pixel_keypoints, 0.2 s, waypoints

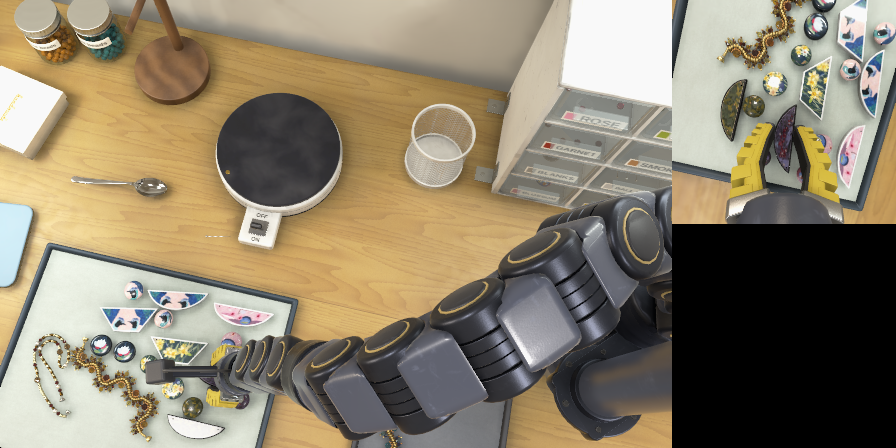R -145 192 823, -42 26 87, 7 -95 32, 22. Camera 865, 0 -31 -95

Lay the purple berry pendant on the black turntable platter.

R411710478380745481384699480
